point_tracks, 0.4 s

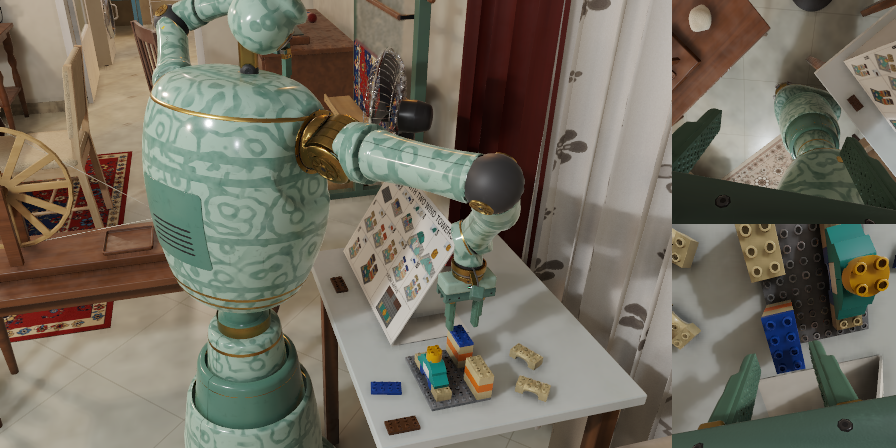R 268 209 1324, 0 88 48, -97 12 -21, 46. L -169 -374 1594, 0 87 50, 76 32 -56, 110. Base. Camera 932, -1 -87 -49
0: (466.7, 273.8, 1.267)
1: (475.4, 318.8, 1.331)
2: (446.7, 323.5, 1.317)
10: (266.1, 28.8, 1.534)
11: (287.1, 81.7, 1.557)
12: (251.5, 72.1, 1.631)
base: (0.000, 0.000, 0.000)

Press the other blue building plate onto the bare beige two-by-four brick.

0: (468.0, 259.6, 1.251)
1: (476.7, 305.9, 1.315)
2: (447.7, 310.5, 1.301)
10: (266.0, 28.9, 1.534)
11: (287.0, 81.7, 1.557)
12: (251.4, 72.1, 1.631)
